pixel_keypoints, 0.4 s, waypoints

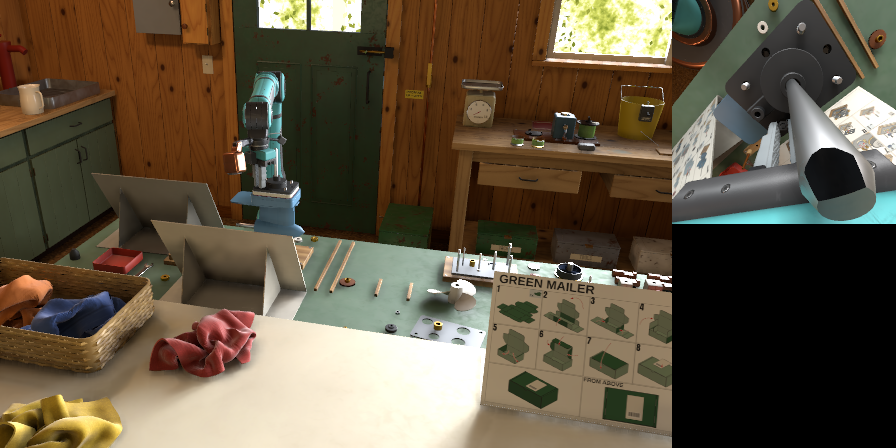R -248 -133 1933, -2 91 41, 75 29 -60, 13. Base. Camera 967, 2 -91 -41

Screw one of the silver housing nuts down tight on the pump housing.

R422385502424436502422439501 B500500500
